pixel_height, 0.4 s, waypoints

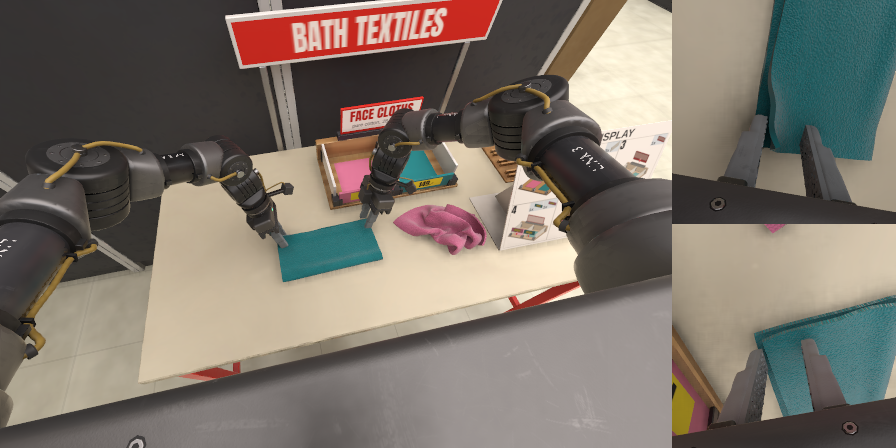R 88 688 446, -21 96 -20, 28 -14 -95, 30. L -150 688 382, 32 93 -18, 22 -26 -94, 30. Base. Head -12 58. Camera 721, 0 85 53, 100 0 0

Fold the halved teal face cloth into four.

R365212056 L279231058 B500500500
